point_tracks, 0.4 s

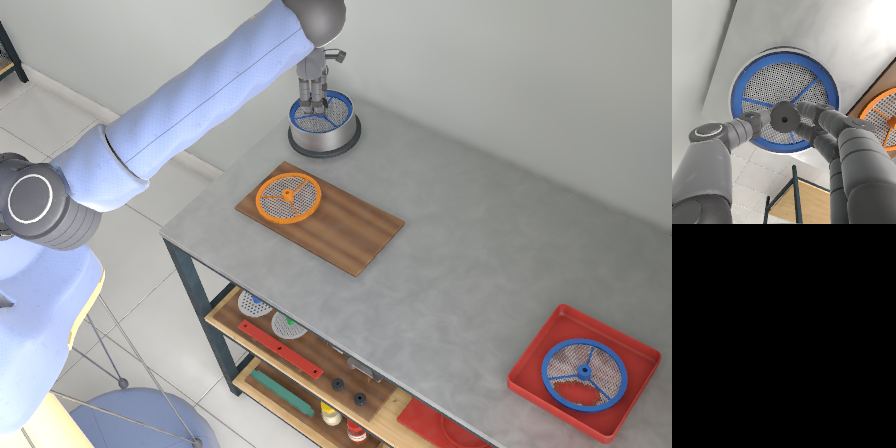R -43 -311 2062, 12 64 76, -21 76 -61, 31, tips 0 -28 176, 15 25 177, -15 25 177. Base. Camera 1458, -12 -65 -75
0: (311.3, 62.6, 1.971)
1: (320.3, 93.5, 2.078)
2: (315.8, 106.9, 2.046)
3: (0.000, -0.028, 0.176)
4: (0.015, 0.025, 0.177)
5: (-0.015, 0.025, 0.177)
base: (0.000, 0.000, 0.000)

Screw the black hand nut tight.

0: (311.3, 62.8, 1.971)
1: (324.0, 97.3, 2.067)
2: (312.1, 103.5, 2.057)
3: (0.000, -0.011, 0.170)
4: (0.015, 0.013, 0.174)
5: (-0.015, 0.014, 0.174)
